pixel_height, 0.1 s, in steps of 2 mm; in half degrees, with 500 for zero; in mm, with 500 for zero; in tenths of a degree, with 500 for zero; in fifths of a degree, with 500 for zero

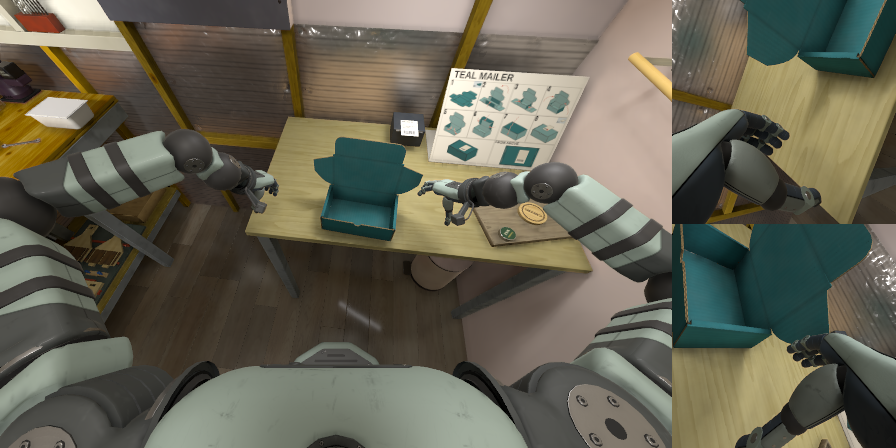R 267 538 388, -2 100 2, -45 -3 89, 81, tips 12 -16 100, 18 95 101, 3 95 102, -10 96 99. L -191 520 398, -17 99 -4, -45 -11 -89, 60, tips 12 -3 104, 18 -76 105, 4 -76 105, -10 -76 102. Base. Head 0 58. Camera 1522, 0 85 53, 100 0 0

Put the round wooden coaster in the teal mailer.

R438208492500518500500t500500500i500500500m500500500r500501500 L264200501t500500500i500500500m500500500r500500500 B500500500
